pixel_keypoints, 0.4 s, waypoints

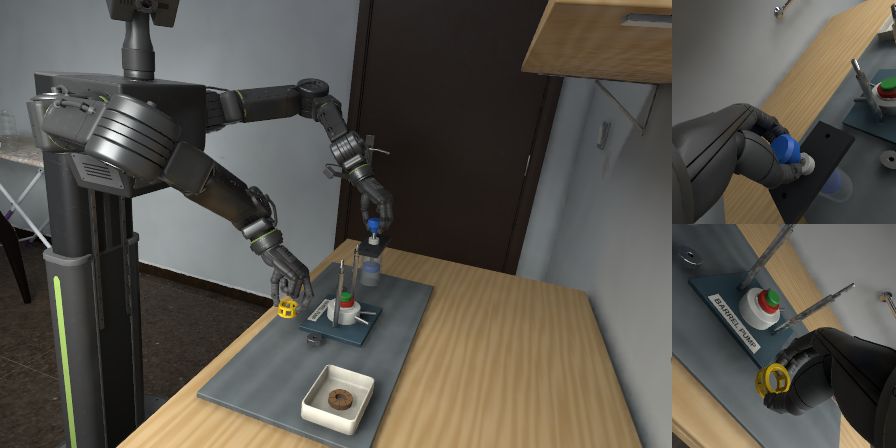R -92 156 890, -12 98 18, 97 16 -18, 33, tips 12 16 105, 20 62 105, 5 61 105, -8 34 50, -17 33 46. L 94 8 1078, 0 97 24, -77 -15 62, 19, tips 13 -22 104, 20 -55 105, 6 -51 105, -8 -36 47, -18 -35 42. Base. Camera 503, 10 -94 -32

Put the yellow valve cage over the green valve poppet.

R489487558473568556490573559t501511498i499495499m500494498r500501497l500501497 L539429501535502497543504505t502489498i499509497m500502499r500501500l500500500 B500500500
